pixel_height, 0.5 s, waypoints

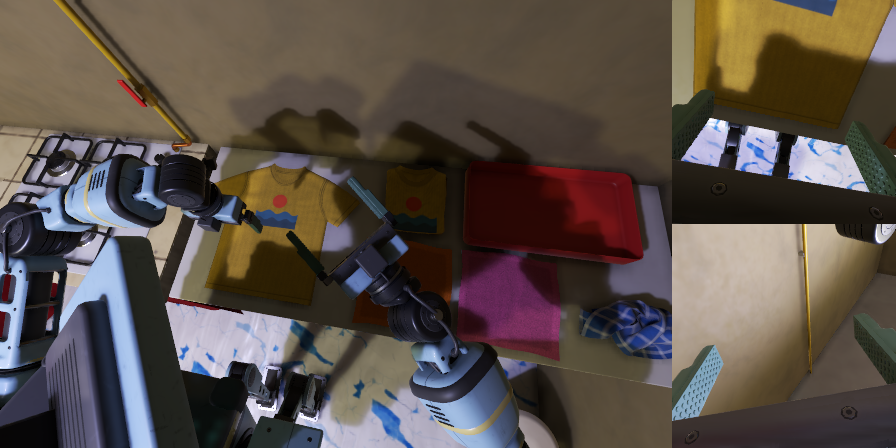R -62 416 179, -63 -32 71, -76 9 -64, 110. L -308 641 252, 0 100 0, 99 0 -17, 110. Base. Camera 898, -10 93 35, 99 11 0

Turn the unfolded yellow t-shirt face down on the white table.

R325202375409512552500 L233224257 B500500500
